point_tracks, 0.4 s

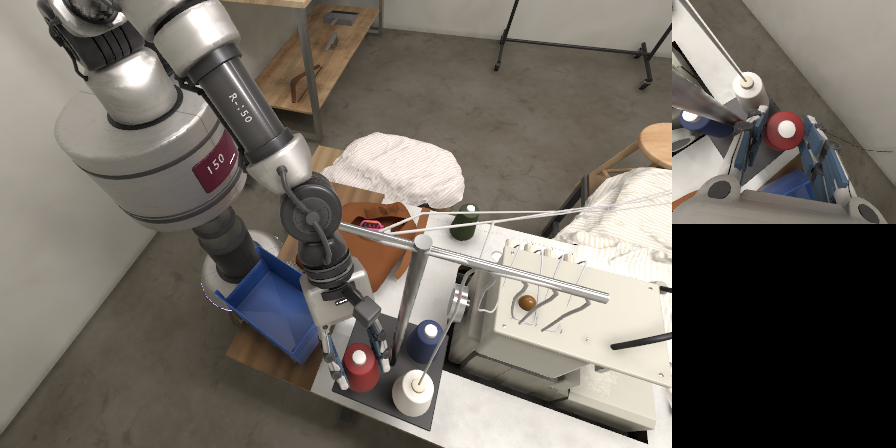R 34 204 508, 26 88 39, -93 33 -13, 52. Camera 810, -8 -56 -83
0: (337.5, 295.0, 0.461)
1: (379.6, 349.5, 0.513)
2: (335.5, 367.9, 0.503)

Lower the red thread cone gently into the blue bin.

0: (328.5, 275.8, 0.434)
1: (369.2, 338.0, 0.485)
2: (327.7, 352.1, 0.479)
